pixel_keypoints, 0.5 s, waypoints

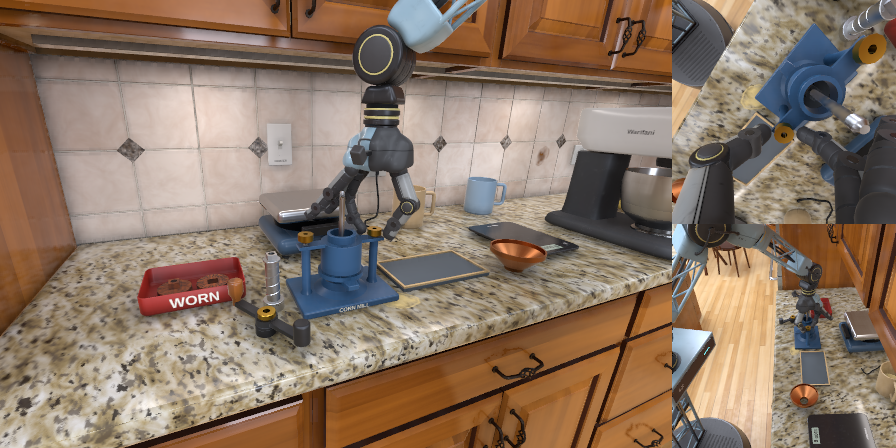R 72 3 607, -2 95 32, -86 -18 47, 33, tips 0 -29 176, 30 123 159, 0 27 178, -30 119 162. Camera 1234, 2 -95 -31

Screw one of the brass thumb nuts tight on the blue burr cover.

R542403500548504506528498495t500505500i500501499m500494501r500506495
